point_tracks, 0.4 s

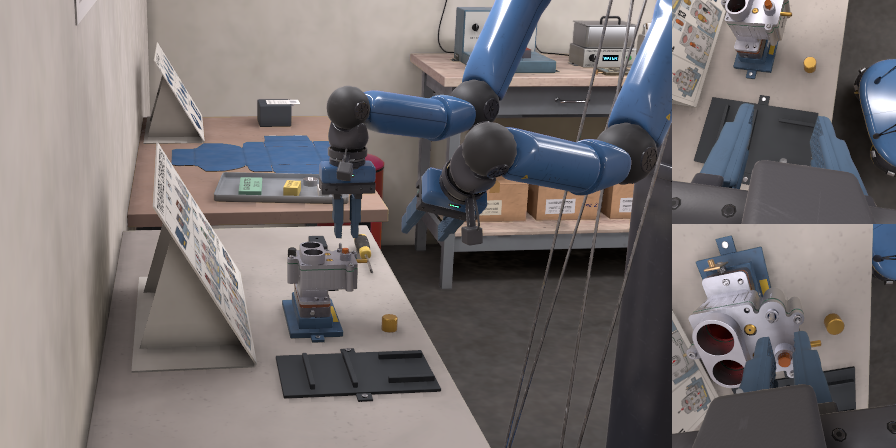R 19 10 1910, -1 95 30, 99 -3 12, 18. L 140 4 1655, -33 48 81, 94 21 26, 50. Base. Camera 746, 2 -95 -30
0: (346.3, 164.2, 1.874)
1: (334.8, 229.1, 1.907)
2: (355.9, 228.5, 1.912)
10: (457.1, 186.2, 1.557)
11: (445.1, 230.1, 1.664)
12: (403.7, 220.6, 1.646)
base: (0.000, 0.000, 0.000)

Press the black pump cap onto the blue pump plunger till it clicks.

0: (349.5, 165.2, 1.981)
1: (334.0, 226.7, 2.013)
2: (362.4, 226.1, 2.020)
10: (456.9, 185.7, 1.558)
11: (445.0, 229.7, 1.664)
12: (403.6, 220.2, 1.646)
